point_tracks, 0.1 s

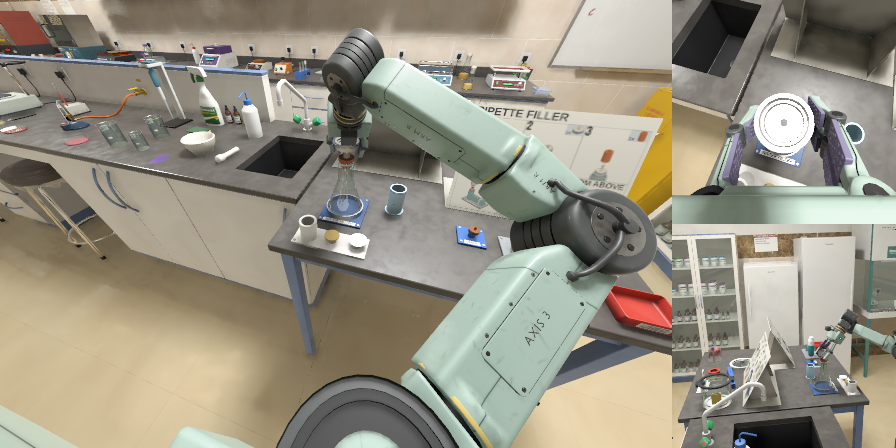R 27 -197 567, 1 11 99, 100 1 -1, 58. Base. Camera 447, 0 -73 -68
0: (348.0, 118.2, 0.448)
1: (330.4, 145.2, 0.568)
2: (361.1, 145.4, 0.567)
base: (0.000, 0.000, 0.000)

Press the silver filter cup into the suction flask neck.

0: (348.0, 117.9, 0.449)
1: (332.8, 145.0, 0.568)
2: (358.8, 145.2, 0.568)
